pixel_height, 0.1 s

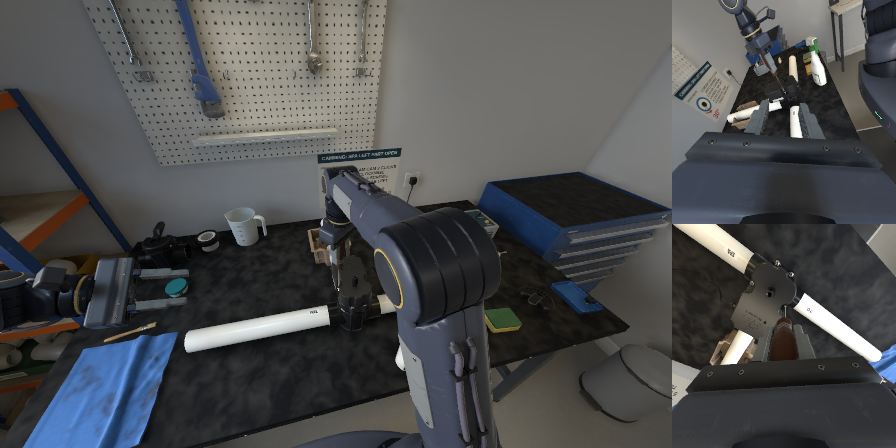R 11 457 458, 0 100 1, -62 1 -78, 27. L -301 372 288, 89 30 35, 17 48 -86, 42. Base. Camera 746, 0 60 80, 100 0 0

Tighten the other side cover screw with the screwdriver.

R339257280499563500473 L179286374500500500500
